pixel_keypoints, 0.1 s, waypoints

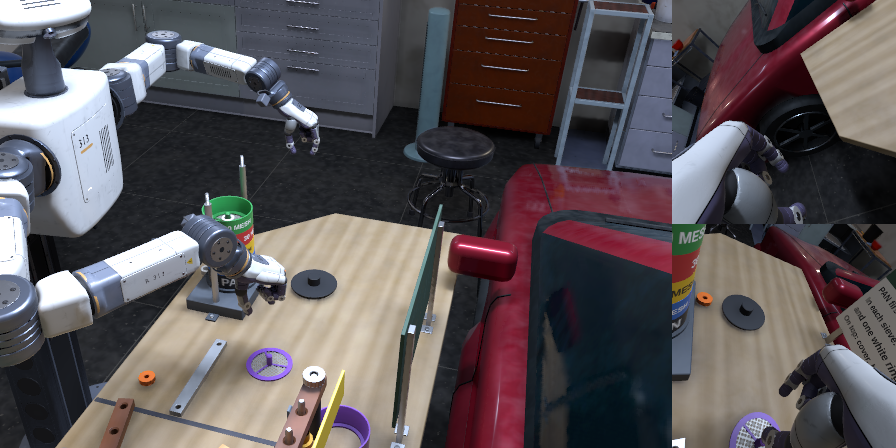R -143 150 1249, -5 83 55, 78 -31 54, 21, tips 16 22 125, 16 72 126, 7 43 74, -10 41 66, -21 39 60. L -89 -199 1777, -2 85 53, -99 -7 7, 22, tips 15 -21 125, 15 -73 126, 6 -44 74, -10 -40 66, -21 -39 60. Base. Camera 917, 3 -85 -53

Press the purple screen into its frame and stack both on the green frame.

R430590506420671505443660503t500500500i500500500m500500499r500500500l500500499 L466326500457388500475389500t500500500i500500500m500501500r500500500l501500500 B500499500
